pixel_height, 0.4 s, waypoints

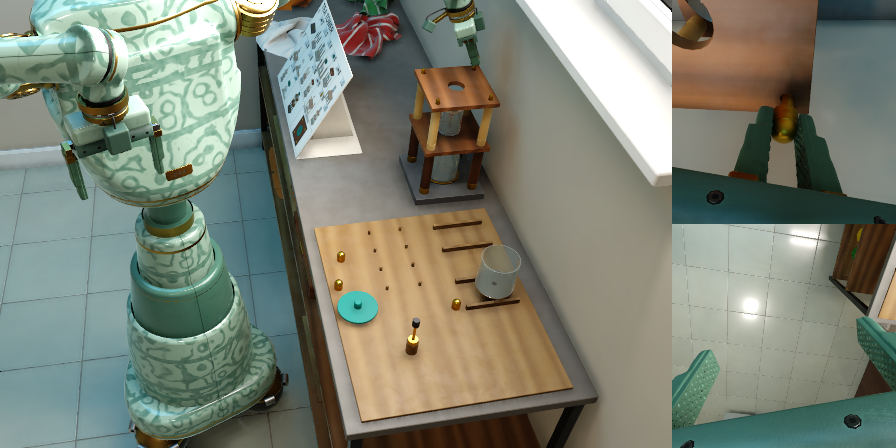R -306 736 839, 0 100 -1, 85 0 53, 110. L 378 970 1590, 39 92 -3, 8 0 100, 19. Base. Camera 1314, 2 70 71, 100 -3 0

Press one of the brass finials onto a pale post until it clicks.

R120176578501500500500 L473060333500500500490 B500500500
